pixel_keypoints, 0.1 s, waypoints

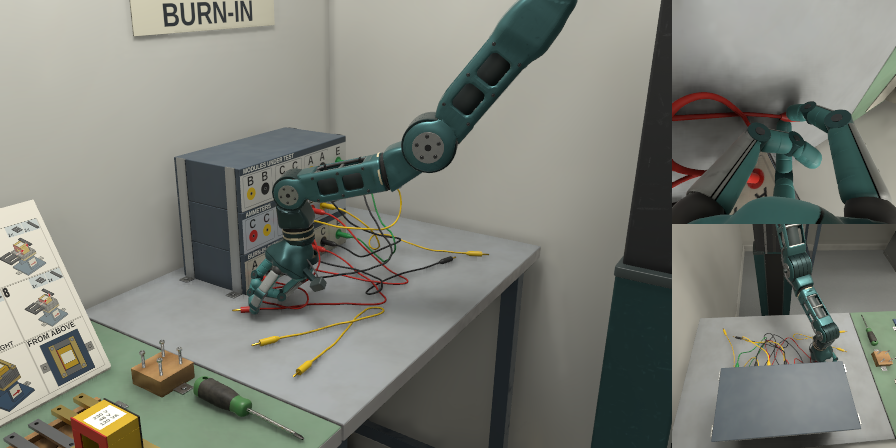R -150 159 1289, -56 81 17, -81 -48 -34, 19, tips 0 30 106, 11 6 150, -10 6 150. Base. Camera 1441, -1 -94 -34

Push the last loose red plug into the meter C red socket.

R456543498429625497414613498t500500501i479488485m521488485 B500500500
